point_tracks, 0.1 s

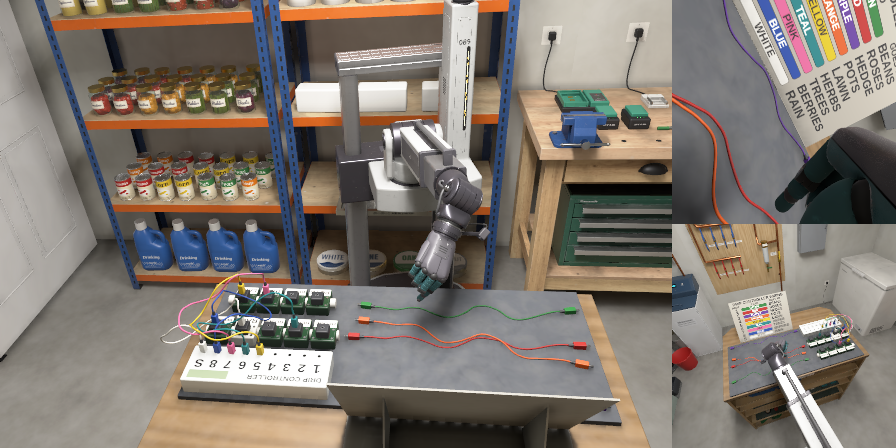R 194 151 1263, -39 72 58, -19 55 -81, 8, tips 15 29 122, 15 66 123, 7 36 87, -8 32 78, -18 32 70. Base. Camera 925, -7 -84 -54
0: (447.8, 253.6, 1.194)
1: (421.1, 286.1, 1.274)
2: (420.3, 294.0, 1.252)
3: (0.015, 0.029, 0.122)
4: (0.015, 0.066, 0.123)
5: (0.007, 0.036, 0.087)
6: (-0.008, 0.032, 0.078)
7: (-0.018, 0.032, 0.070)
base: (0.000, 0.000, 0.000)

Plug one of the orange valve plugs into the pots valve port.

0: (430.4, 263.1, 1.204)
1: (397.5, 290.6, 1.281)
2: (396.3, 298.6, 1.259)
7: (-0.018, 0.033, 0.070)
